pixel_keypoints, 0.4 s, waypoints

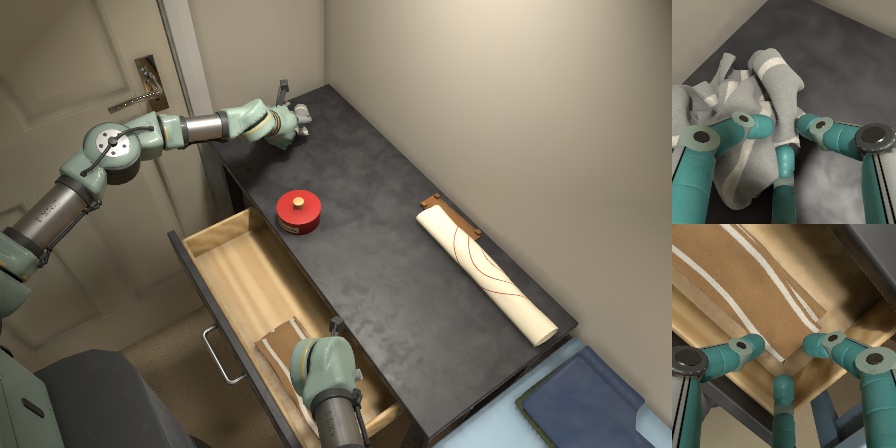R -14 295 885, 1 43 90, 76 59 -29, 36, tips 0 -26 147, 22 13 147, -22 13 147. L -108 -246 1257, 28 -14 95, 93 -21 -30, 22, tips 0 20 145, 16 -9 145, -16 -9 145. Base. Camera 1732, 2 -60 -80

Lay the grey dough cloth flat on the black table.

R489731500481730499502759501t500501500i500499500m500500500 L439351503464351503451357501t500498502i498501501m502501501 B500500500
